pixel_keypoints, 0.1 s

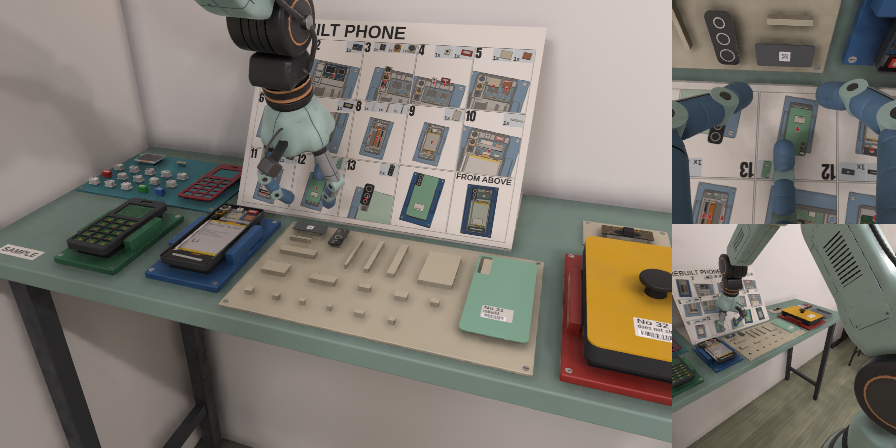R -34 -50 786, 14 69 71, -67 -46 58, 51, tips 0 -33 147, 29 17 146, -29 17 146. Camera 397, -2 -88 -48

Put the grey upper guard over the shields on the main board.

R458355509491472510460442506t500500499i500500500m500500500
